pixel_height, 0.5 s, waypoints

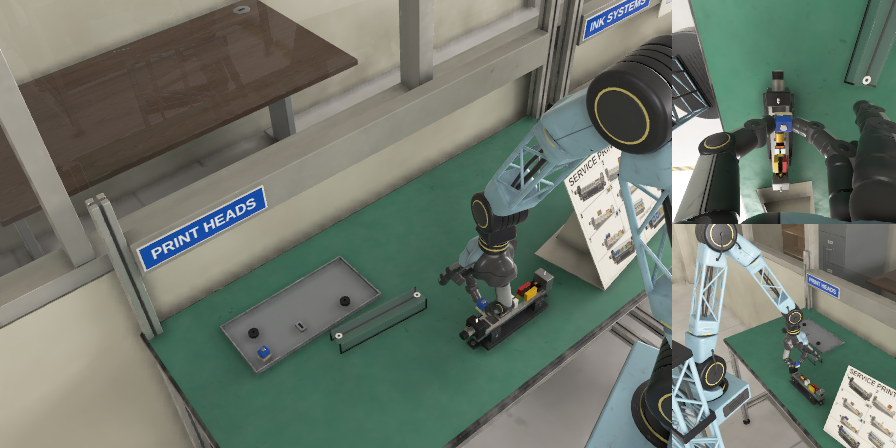R 223 1154 967, -4 100 3, -54 -5 84, 17, tips 0 -22 175, 30 99 175, 0 19 178, -30 107 171. Base. Camera 1279, -6 68 73, 100 8 0

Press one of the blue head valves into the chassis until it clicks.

R485306107499494499485t500519491i500500500m500470486r500500500 B500500500
